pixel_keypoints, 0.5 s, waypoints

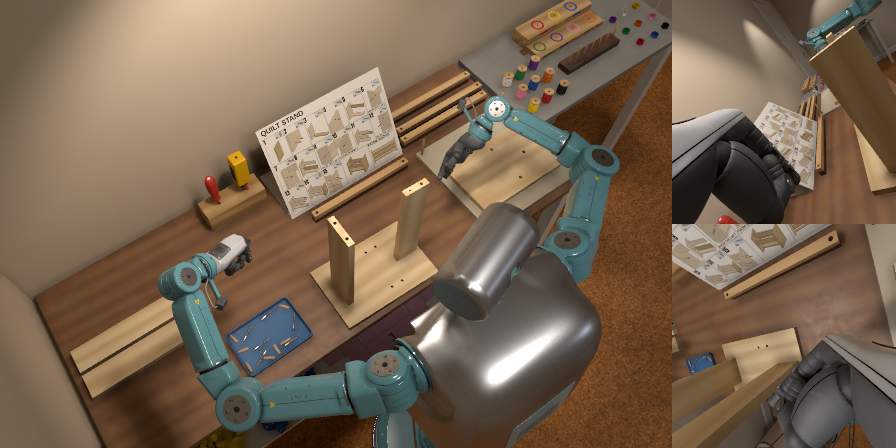R 278 -125 1603, -53 78 -34, -21 27 94, 0, tips 21 44 80, 17 48 124, 6 44 74. L -209 80 1444, 27 24 93, -47 88 -9, 0, tips 21 -43 80, 18 -44 123, 6 -43 75. Base. Camera 2397, -2 -51 -86

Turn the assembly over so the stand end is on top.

R630433536598457535601467527t500501500i500500499m500500500 L390534500t500499499i500499500m500500500 B500500500
